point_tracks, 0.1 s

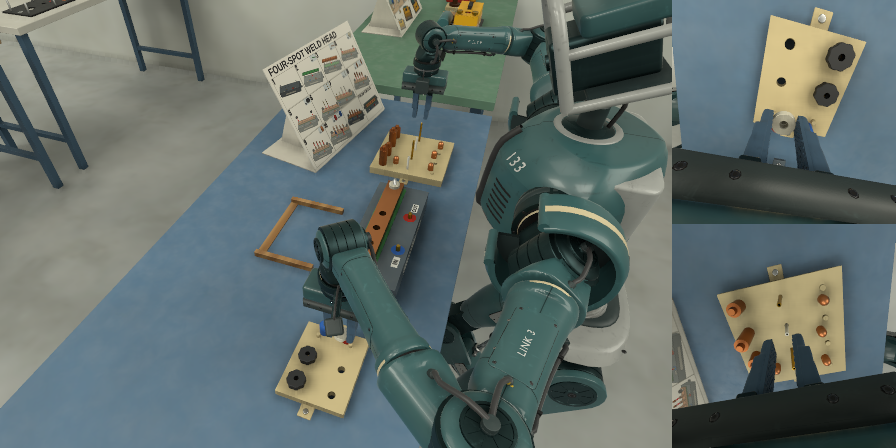R 233 -305 1229, 1 73 68, 94 22 -25, 20. L 8 183 757, 1 74 67, -94 -22 26, 25. Base. Camera 736, -1 -74 -68
0: (425.0, 70.2, 1.147)
1: (412.4, 111.1, 1.234)
2: (426.8, 113.3, 1.224)
10: (340.0, 284.8, 0.677)
11: (327.6, 326.9, 0.763)
12: (352.6, 334.5, 0.751)
base: (0.000, 0.000, 0.000)

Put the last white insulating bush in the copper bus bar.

10: (346.5, 255.3, 0.702)
11: (340.6, 300.8, 0.786)
12: (351.4, 303.9, 0.781)
